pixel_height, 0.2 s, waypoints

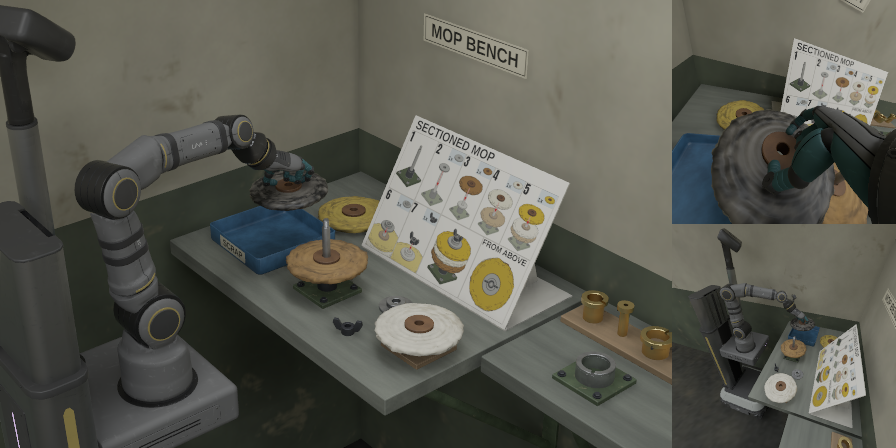R -115 1003 2015, -5 90 43, 99 0 13, 27, tips 14 13 92, 15 69 92, 5 37 52. Base. Camera 1180, -1 48 88, 100 2 0

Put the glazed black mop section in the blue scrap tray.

R273189140501500500486t500517494i502480493m500500500 B500500500
